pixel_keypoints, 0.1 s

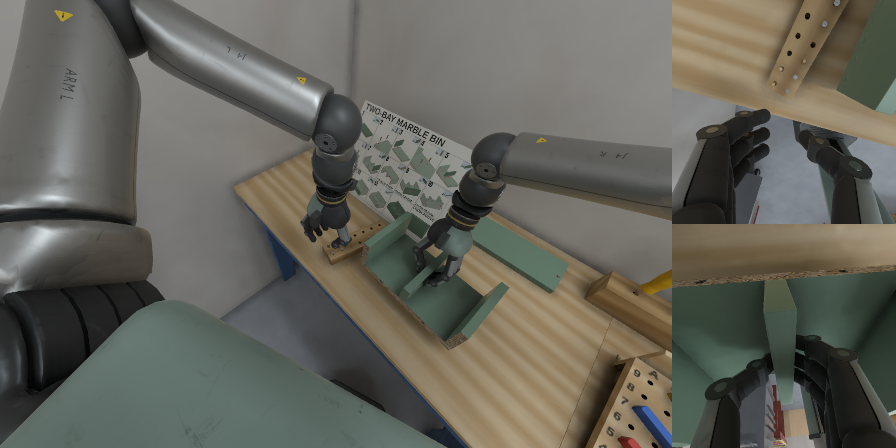R 221 117 593, -24 81 53, 67 54 -52, 11, tips 0 -16 144, 23 13 147, 0 13 147, -23 13 147. L -22 32 598, -8 58 81, 77 55 -32, 32, tips 0 26 145, 23 -24 147, 0 -24 147, -23 -24 146. Base. Camera 637, 0 -64 -77

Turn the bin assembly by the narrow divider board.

R615511496586566492594574502t500535478i500480491m500478490r500479490 L493471500t500500500i500500499m500501500r500500500 B500500500
